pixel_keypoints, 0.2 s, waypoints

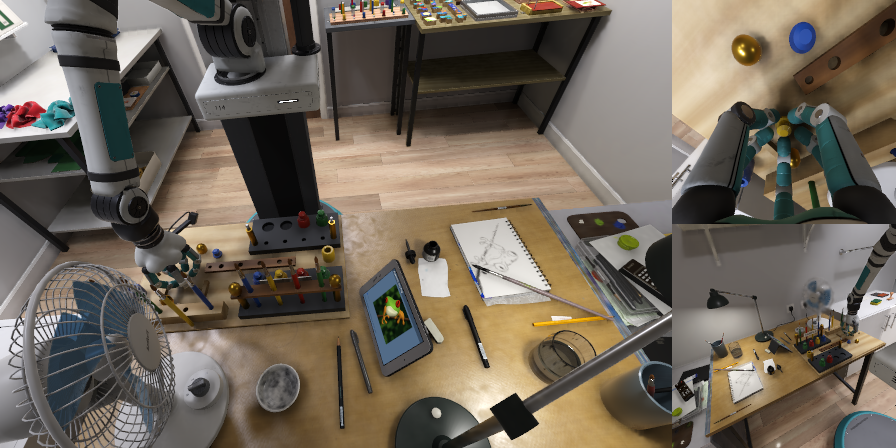R -378 126 762, 7 65 76, 5 76 -65, 27, tips 0 -22 146, 20 -7 147, 13 17 147, -13 17 147, -21 -7 146. Base. Camera 668, -7 -65 -76

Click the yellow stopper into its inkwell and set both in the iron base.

R322532500349565497344586503t500502500i496501500m498497500r502497500l502500500 B500500500
